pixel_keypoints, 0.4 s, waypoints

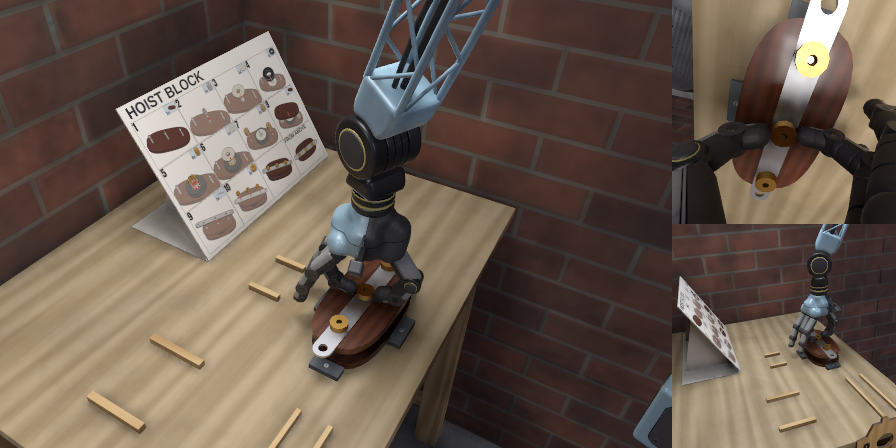R 46 110 875, -2 78 63, -95 -21 23, 27, tips 0 -27 157, 30 97 175, 0 24 160, -30 98 175. Camera 688, 2 -78 -63

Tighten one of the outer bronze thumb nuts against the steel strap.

R533516500545608499512596501t500496500i500526484m500504500r500525484
